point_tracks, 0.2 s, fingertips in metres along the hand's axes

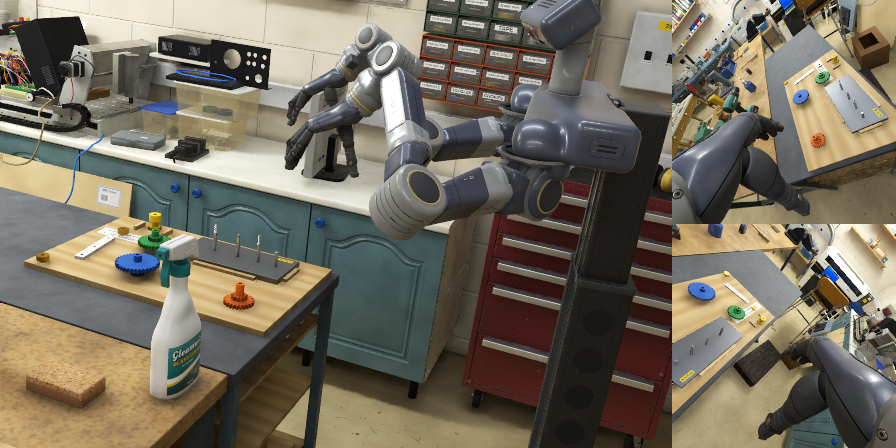R -49 -237 1811, -11 93 34, -97 -17 16, 96, tips 15 -12 123, 21 106 124, 4 106 125, -13 107 122, -28 104 102. L -24 -108 1436, -11 93 34, 97 17 -16, 96, tips 15 12 123, 21 -106 124, 4 -106 125, -13 -107 122, -28 -104 102. Base. Camera 724, 11 -93 -34
0: (319.4, 72.5, 1.770)
1: (338.2, 126.8, 1.802)
2: (290.8, 119.5, 1.820)
3 thumb: (0.015, -0.012, 0.123)
4 index: (0.021, 0.106, 0.124)
5 middle: (0.004, 0.106, 0.125)
6 ring: (-0.013, 0.107, 0.122)
7 little: (-0.028, 0.104, 0.102)
10: (329.2, 102.5, 1.395)
11: (352.6, 170.4, 1.427)
12: (292.8, 160.6, 1.445)
13 thumb: (0.015, 0.012, 0.123)
14 index: (0.021, -0.106, 0.124)
15 middle: (0.004, -0.106, 0.125)
16 ring: (-0.013, -0.107, 0.122)
17 little: (-0.028, -0.104, 0.102)
base: (0.000, 0.000, 0.000)

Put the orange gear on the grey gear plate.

0: (319.6, 72.5, 1.770)
1: (338.2, 126.8, 1.802)
2: (290.9, 119.5, 1.820)
10: (329.4, 102.4, 1.395)
11: (352.7, 170.4, 1.427)
12: (292.9, 160.5, 1.445)
base: (0.001, -0.012, 0.024)
